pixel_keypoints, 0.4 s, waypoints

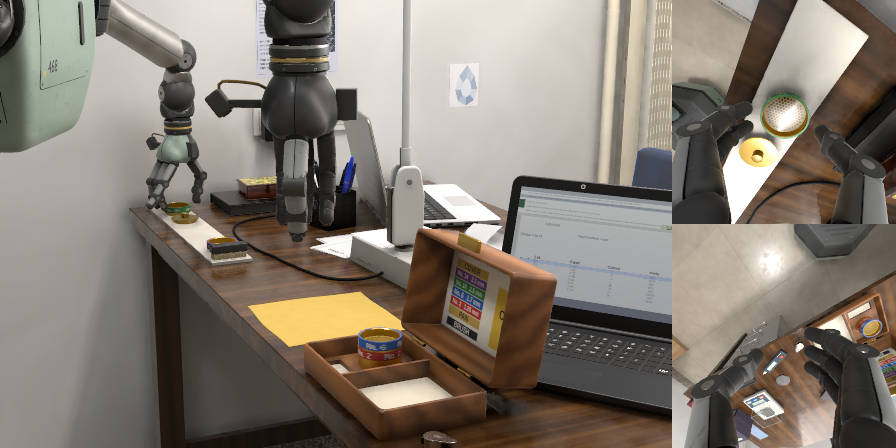R -36 -8 1051, 1 97 23, 8 -23 97, 46, tips 0 -33 145, 23 31 146, 0 31 146, -23 31 146. L -340 -53 2233, 0 97 24, 68 -17 72, 71, tips 0 45 145, 23 -44 146, 0 -43 147, -23 -99 132. Base. Camera 529, 0 -97 -24

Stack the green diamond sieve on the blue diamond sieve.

R463313499461497502468477498t500500500i500500501m500500501r500500501 L343391502362466503327478501t500500500i500500500m500500500r500496496 B500500500
